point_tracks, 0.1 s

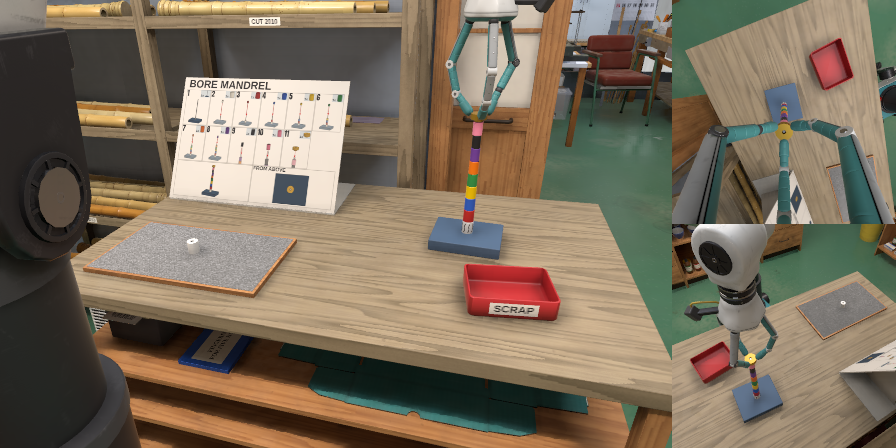R 249 -197 836, 2 90 44, -91 20 -37, 23, tips 0 -17 198, 16 9 199, -16 9 199. Camera 1210, -2 -90 -43
0: (487.0, 34.9, 0.783)
1: (489.0, 107.7, 0.844)
2: (469.1, 110.7, 0.828)
3: (0.000, -0.017, 0.198)
4: (0.016, 0.009, 0.199)
5: (-0.016, 0.009, 0.199)

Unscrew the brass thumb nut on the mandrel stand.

0: (486.6, 37.4, 0.785)
1: (480.3, 109.7, 0.849)
2: (476.9, 113.1, 0.827)
3: (0.000, -0.007, 0.195)
4: (0.000, 0.000, 0.194)
5: (-0.001, 0.001, 0.194)
